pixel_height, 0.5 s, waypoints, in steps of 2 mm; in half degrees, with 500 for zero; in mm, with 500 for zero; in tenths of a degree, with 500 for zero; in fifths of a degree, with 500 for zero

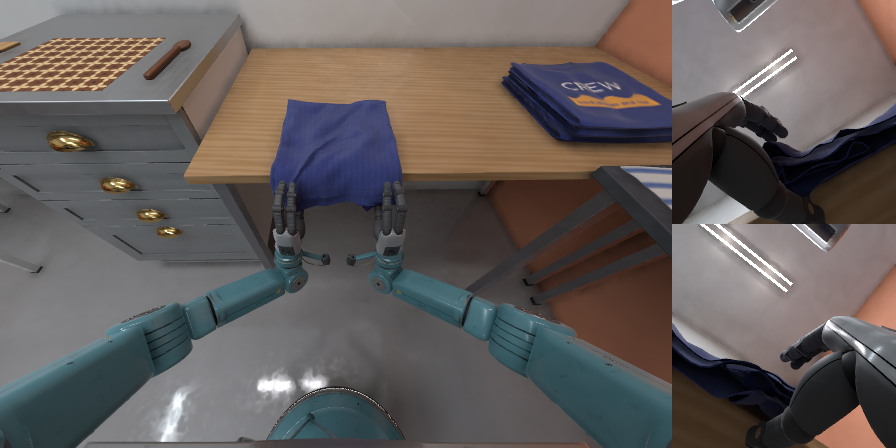R 97 340 315, -11 -57 81, 8 -82 -56, 79, tips 15 1 124, 20 95 127, 4 96 125. L -83 340 315, 12 -57 81, 7 82 57, 83, tips 16 2 125, 21 -94 125, 4 -98 125. Base. Head 0 55. Camera 1119, 0 82 57, 100 0 0

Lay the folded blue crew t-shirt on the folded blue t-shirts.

R383189393501500500488t500511500i501508498m500490500 L294189392499500499484t499492500i500510500m500510500 B500500500
